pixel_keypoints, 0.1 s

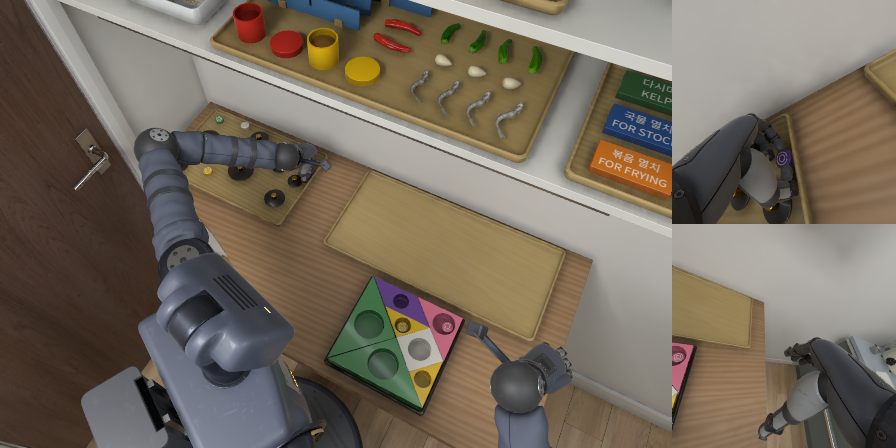R 349 275 948, 3 51 86, 84 -49 26, 96, tips 15 -12 123, 21 106 124, 4 106 125, -13 107 122, -28 104 102. L -78 -152 1510, 4 52 86, -29 83 -49, 12, tips 17 -27 106, 18 -64 107, 6 -44 73, -10 -40 65, -21 -39 58. Base. Camera 2043, -3 -51 -86

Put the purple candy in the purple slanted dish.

R707692500t500500500 L469382500472426502474417498t501495499i501505498m500500497r500500497l501499498 B500500500
